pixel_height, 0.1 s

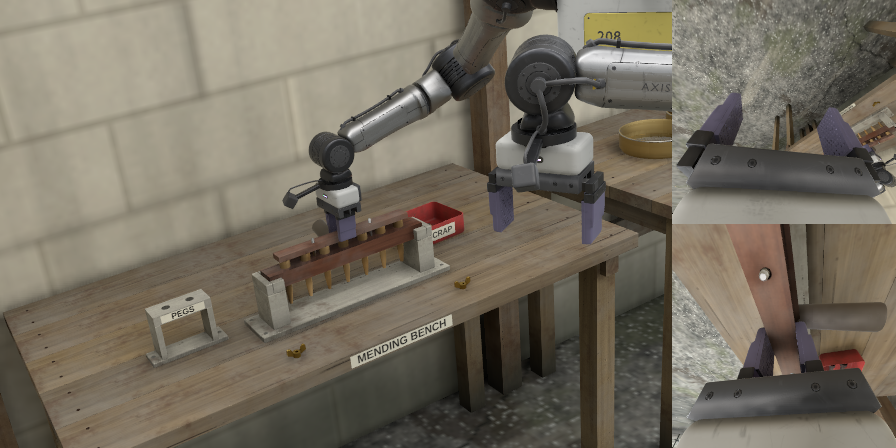R -76 707 1607, 0 100 0, -50 0 87, 29. L 191 410 889, 0 100 0, -83 0 56, 94. Base. Camera 862, -5 39 92, 99 13 0

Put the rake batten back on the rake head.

R341231153500500500515 L545221452 B500500500
